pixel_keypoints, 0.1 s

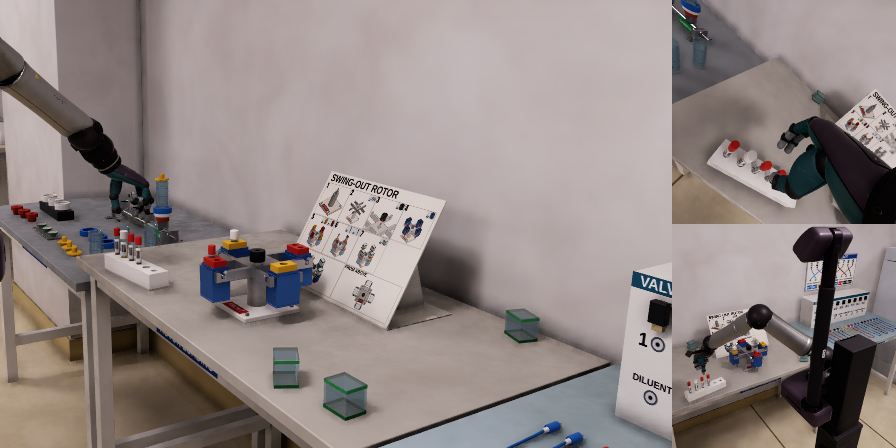R -504 -23 1894, -3 97 23, 73 -13 67, 36, tips 15 21 124, 24 72 125, 7 73 125, -10 40 66, -21 39 59. Base. Camera 589, 3 -97 -23

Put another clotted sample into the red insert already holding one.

R293416501282491500306485502t500500500i500500500r500500499l500500500 B500500500
